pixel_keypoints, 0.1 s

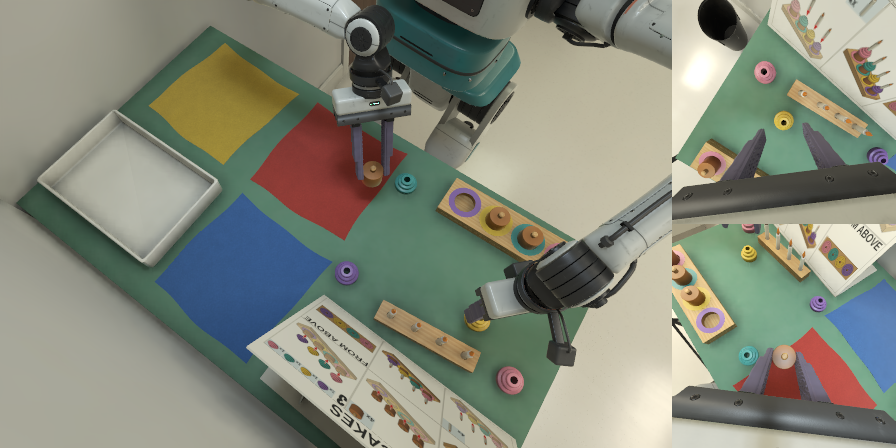R 71 -106 807, 7 72 69, -98 17 -7, 40. L 271 151 714, 0 36 93, -98 17 -7, 68. Base. Camera 1590, 0 -37 -93

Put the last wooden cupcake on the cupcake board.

R554341496569417498544428496 L684608500 B500500500
